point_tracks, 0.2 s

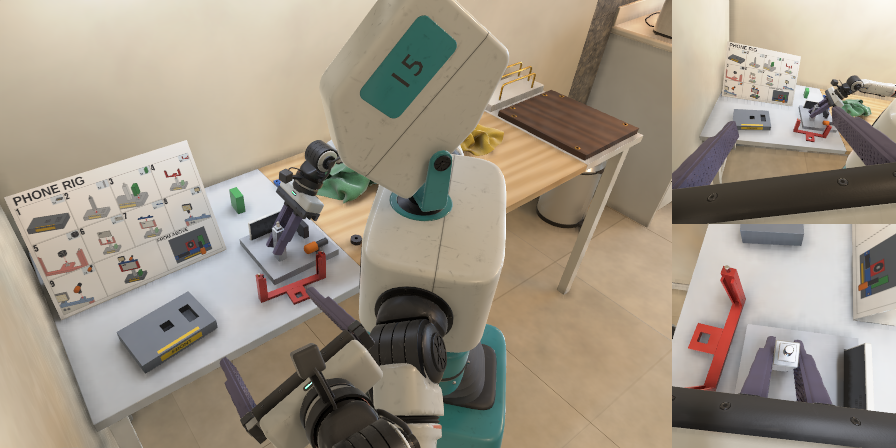R -152 56 1319, -45 84 30, -57 -53 63, 23. L -79 139 670, -43 -26 86, 76 -61 20, 128. Base. Camera 954, 0 -77 -64
0: (294.9, 204.8, 1.283)
1: (278.7, 250.2, 1.305)
2: (270.2, 240.5, 1.333)
10: (309.8, 381.0, 0.566)
11: (317.6, 294.7, 0.684)
12: (226.2, 370.6, 0.655)
base: (0.000, 0.000, 0.000)

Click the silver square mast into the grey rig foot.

0: (294.0, 196.2, 1.264)
1: (275.2, 239.8, 1.294)
2: (271.2, 235.4, 1.307)
10: (309.8, 381.0, 0.566)
11: (317.6, 294.6, 0.684)
12: (226.2, 370.5, 0.655)
